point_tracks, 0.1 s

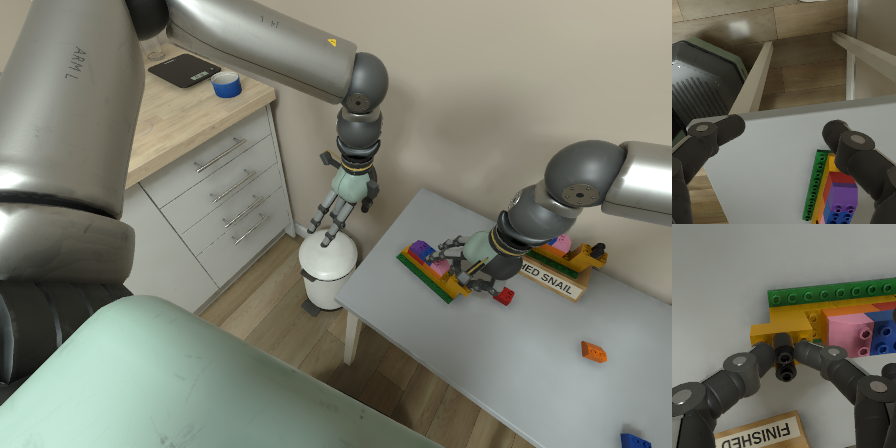R 267 111 587, -6 55 83, -64 -66 39, 11, tips 0 -15 144, 23 77 145, 0 14 146, -23 78 145. L 40 -20 652, 1 61 79, 76 -52 39, 53, tips 0 36 145, 23 -102 129, 0 -34 146, -23 -103 129. Base. Camera 624, 0 -61 -80
0: (496.2, 249.7, 0.487)
1: (471.6, 282.9, 0.581)
2: (459.3, 271.8, 0.593)
3: (0.000, -0.015, 0.144)
4: (0.023, 0.077, 0.145)
5: (0.000, 0.014, 0.146)
6: (-0.023, 0.078, 0.145)
10: (355.2, 174.8, 0.556)
11: (364.2, 206.0, 0.666)
12: (340.6, 222.3, 0.637)
13: (0.000, 0.036, 0.145)
14: (0.023, -0.102, 0.129)
15: (0.000, -0.034, 0.146)
16: (-0.023, -0.103, 0.129)
base: (0.000, 0.000, 0.000)

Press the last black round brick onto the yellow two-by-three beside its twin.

0: (497.0, 249.0, 0.485)
1: (472.1, 282.4, 0.579)
2: (459.8, 271.3, 0.591)
3: (0.000, -0.015, 0.143)
4: (0.023, 0.077, 0.146)
10: (355.3, 174.9, 0.556)
11: (364.3, 205.9, 0.666)
12: (340.4, 222.4, 0.637)
13: (0.000, 0.037, 0.145)
14: (0.023, -0.102, 0.130)
15: (0.000, -0.035, 0.146)
